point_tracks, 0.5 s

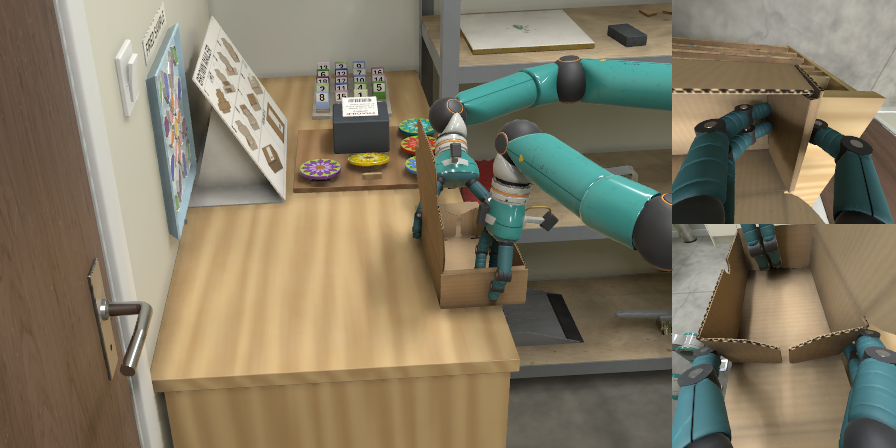R 220 5 1573, 4 89 -45, -100 4 0, 126, tips 0 -77 145, 12 78 145, -12 76 146. L 245 98 1399, -13 93 34, 7 35 -93, 25, tips 0 21 144, 12 -22 145, -12 -21 146. Base. Camera 801, -4 -88 -48
0: (452.4, 167.1, 1.627)
1: (500.0, 223.9, 1.573)
2: (417.9, 227.2, 1.573)
3: (0.000, -0.077, 0.145)
4: (0.012, 0.078, 0.145)
5: (-0.012, 0.076, 0.146)
10: (504.4, 214.3, 1.358)
11: (493.3, 291.3, 1.378)
12: (486.7, 279.3, 1.421)
13: (0.000, 0.021, 0.144)
14: (0.012, -0.022, 0.145)
15: (-0.012, -0.021, 0.146)
base: (0.000, 0.000, 0.000)

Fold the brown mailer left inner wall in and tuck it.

0: (452.3, 167.5, 1.626)
1: (498.6, 224.4, 1.573)
2: (419.2, 227.5, 1.572)
3: (0.000, -0.069, 0.147)
4: (0.012, 0.070, 0.148)
5: (-0.012, 0.069, 0.148)
10: (517.0, 227.0, 1.329)
11: (493.2, 294.6, 1.381)
12: (490.1, 283.5, 1.405)
13: (0.000, 0.012, 0.142)
14: (0.012, -0.013, 0.144)
15: (-0.012, -0.012, 0.143)
